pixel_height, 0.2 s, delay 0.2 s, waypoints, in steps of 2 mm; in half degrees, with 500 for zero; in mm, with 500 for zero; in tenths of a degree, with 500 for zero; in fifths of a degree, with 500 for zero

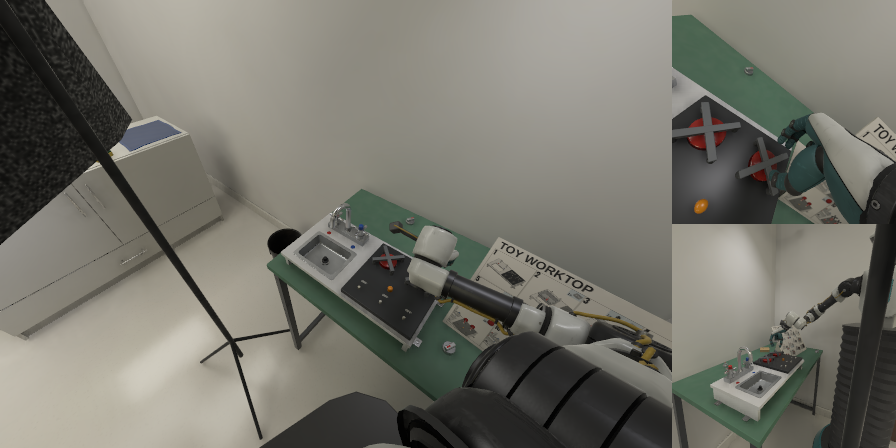R 260 609 452, -1 100 0, 64 1 77, 42, tips 15 18 124, 24 75 126, 6 75 125, -10 40 66, -22 39 59. Base. Head -30 44. Camera 1569, 0 70 72, 100 0 0

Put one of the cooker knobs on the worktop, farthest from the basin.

R426266480500499499501t500500500i499501500r500500500l501500499 B500497503 E501500
